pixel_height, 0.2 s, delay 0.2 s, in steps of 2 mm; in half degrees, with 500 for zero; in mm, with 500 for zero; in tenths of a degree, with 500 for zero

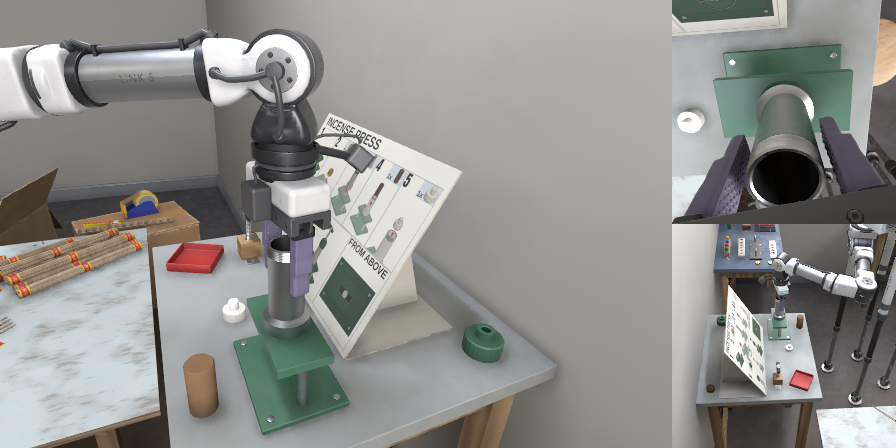R -47 252 408, 0 100 0, 55 0 -83, 56. Base. Camera 1192, 2 42 91, 100 -5 0

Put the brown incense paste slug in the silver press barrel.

R285261476500501500500 B500500500
